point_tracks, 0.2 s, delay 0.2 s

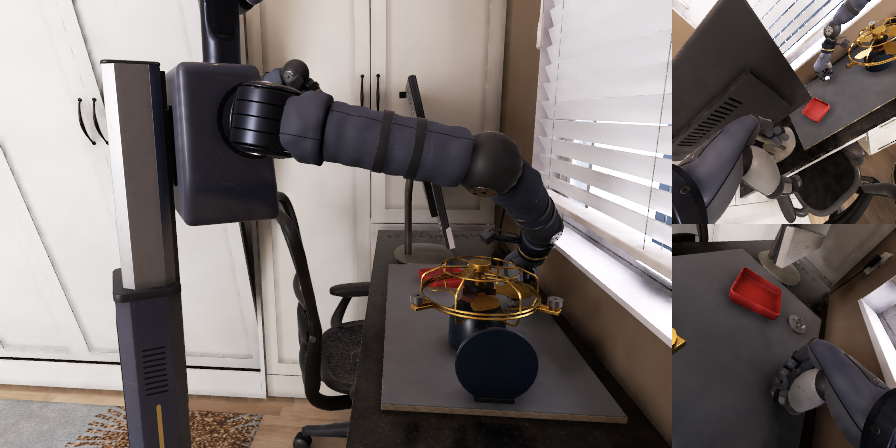R 401 169 1079, 1 97 23, 8 -23 97, 9, tips 16 30 124, 15 63 125, 7 45 63, -10 43 56, -22 41 51. L -2 -203 1277, 1 97 23, -100 -1 9, 56, tips 15 -11 124, 23 -83 125, 7 -82 125, -10 -40 66, -21 -39 60. Base. Camera 454, -2 -97 -23
0: (515.7, 246.6, 1.051)
1: (513.4, 299.9, 1.065)
2: (509.8, 294.9, 1.093)
3: (0.016, 0.030, 0.124)
4: (0.015, 0.063, 0.125)
5: (0.007, 0.045, 0.063)
6: (-0.010, 0.043, 0.056)
7: (-0.022, 0.041, 0.051)
10: (333.7, 101.3, 1.249)
11: (320.1, 147.4, 1.280)
12: (348.3, 147.3, 1.274)
13: (0.015, -0.011, 0.124)
14: (0.023, -0.083, 0.125)
15: (0.007, -0.082, 0.125)
16: (-0.010, -0.040, 0.066)
17: (-0.021, -0.039, 0.060)
base: (0.000, 0.000, 0.000)

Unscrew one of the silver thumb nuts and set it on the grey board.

0: (516.5, 250.6, 1.051)
1: (513.9, 303.0, 1.069)
2: (511.4, 299.5, 1.088)
3: (0.016, 0.043, 0.120)
4: (0.017, 0.050, 0.121)
7: (-0.021, 0.041, 0.052)
10: (333.7, 101.4, 1.249)
11: (320.0, 147.5, 1.280)
12: (348.3, 147.4, 1.274)
13: (0.015, -0.012, 0.124)
15: (0.007, -0.083, 0.125)
16: (-0.010, -0.040, 0.067)
